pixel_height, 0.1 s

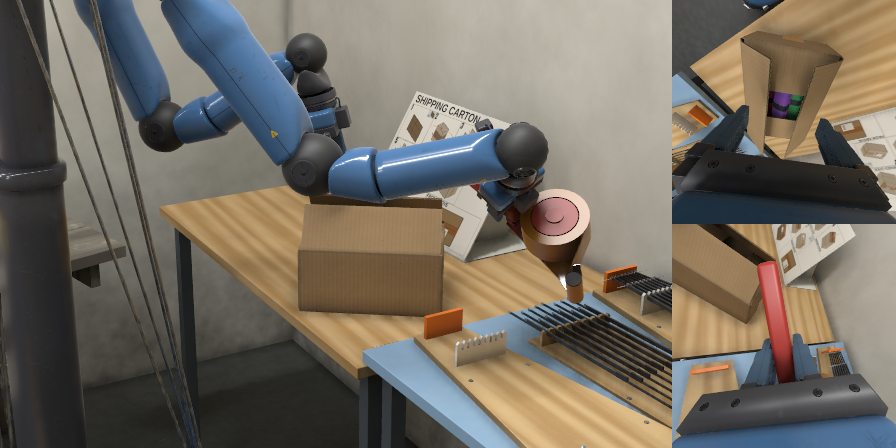R 275 559 1634, 3 64 77, 78 -49 38, 26. L 4 573 1877, 26 97 -4, 13 0 99, 94. Base. Camera 821, 0 34 94, 100 0 0

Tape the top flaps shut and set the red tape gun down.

R502203265499500499474 L336169250500500500500 B500500500
